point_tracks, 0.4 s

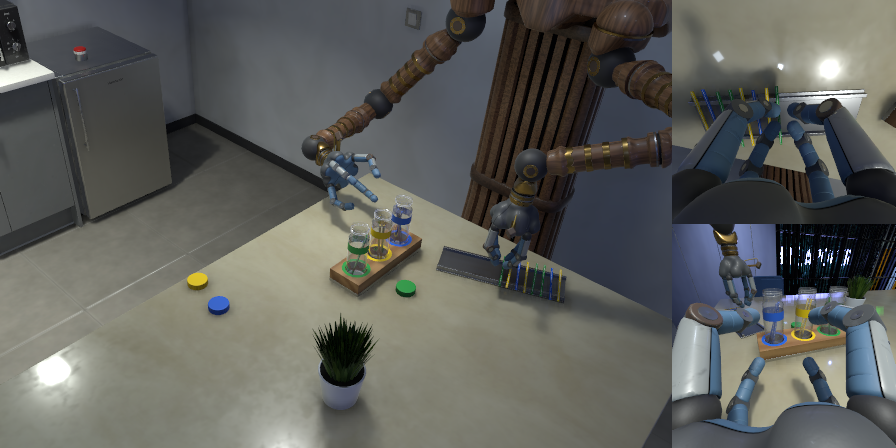R 79 -102 1855, 53 52 -67, -64 76 8, 97, tips 0 -58 179, 59 0 179, 0 58 179, -59 -1 179. L 449 93 1700, -12 84 52, -91 12 -40, 21, tips 0 21 179, 21 0 179, 0 -20 179, -21 0 179. Base. Camera 1123, 6 -81 -58
0: (339.8, 169.7, 1.936)
1: (374.5, 173.2, 1.851)
2: (348.8, 203.7, 1.860)
3: (0.000, -0.058, 0.179)
4: (0.059, 0.000, 0.179)
5: (0.000, 0.058, 0.179)
6: (-0.059, -0.001, 0.179)
10: (513.3, 219.9, 1.637)
11: (495.3, 258.7, 1.692)
12: (507.6, 256.5, 1.708)
13: (0.000, 0.021, 0.179)
14: (0.021, 0.000, 0.179)
15: (0.000, -0.020, 0.179)
16: (-0.021, 0.000, 0.179)
base: (0.000, 0.000, 0.000)

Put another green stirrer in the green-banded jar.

0: (339.7, 169.7, 1.936)
1: (374.5, 173.1, 1.851)
2: (348.7, 203.7, 1.860)
3: (0.000, -0.059, 0.178)
4: (0.059, 0.000, 0.178)
5: (0.000, 0.059, 0.179)
6: (-0.059, 0.000, 0.179)
10: (513.0, 225.1, 1.663)
11: (497.2, 262.1, 1.725)
12: (509.2, 258.8, 1.741)
13: (0.000, 0.020, 0.179)
14: (0.020, 0.000, 0.179)
16: (-0.020, 0.000, 0.179)
